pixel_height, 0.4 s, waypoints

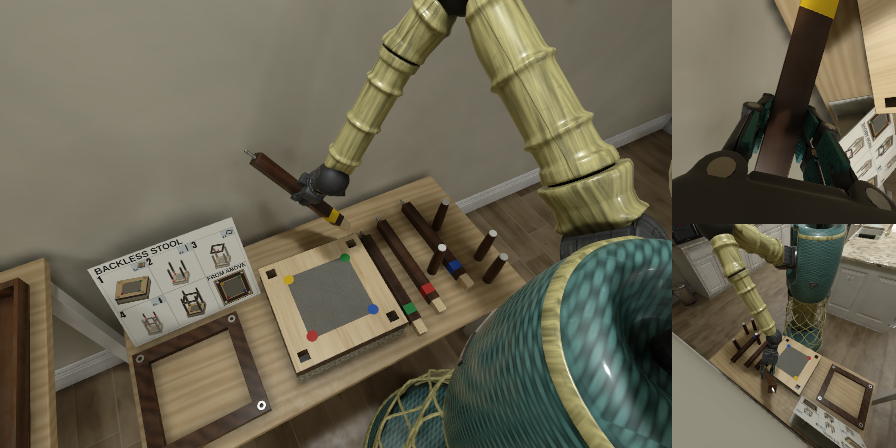R -93 846 744, -38 79 49, -41 32 -85, 38. Base. Camera 1181, 1 80 60, 100 -1 0

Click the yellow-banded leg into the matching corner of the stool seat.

R284196384511525532490 B500500500
